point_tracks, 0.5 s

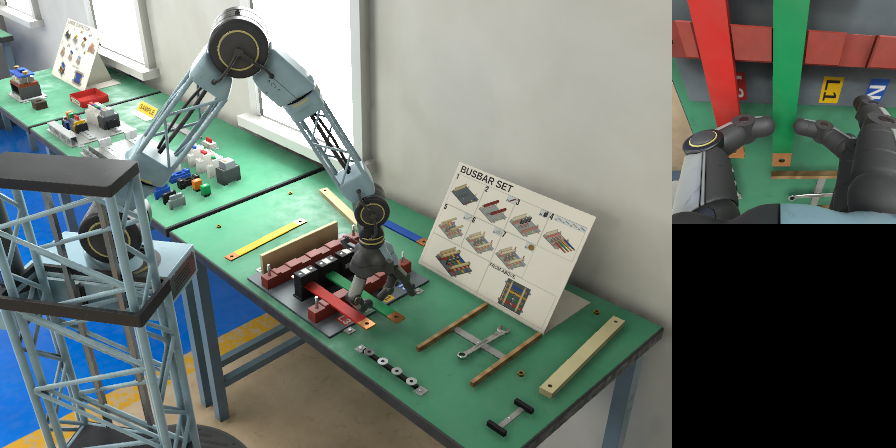R 96 193 1720, 7 85 52, 76 -38 53, 22, tips 0 -23 158, 30 99 175, 0 22 161, -30 99 175. Base. Camera 1066, -4 -87 -49
0: (371.9, 261.2, 1.658)
1: (367.8, 305.0, 1.709)
2: (380.0, 297.5, 1.731)
3: (0.000, -0.023, 0.158)
4: (0.030, 0.099, 0.175)
5: (0.000, 0.022, 0.161)
6: (-0.030, 0.099, 0.175)
base: (0.000, 0.000, 0.000)

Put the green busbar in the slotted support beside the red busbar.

0: (364.3, 256.0, 1.676)
1: (362.6, 298.1, 1.732)
2: (370.4, 293.4, 1.746)
3: (0.000, -0.008, 0.150)
5: (0.000, -0.003, 0.146)
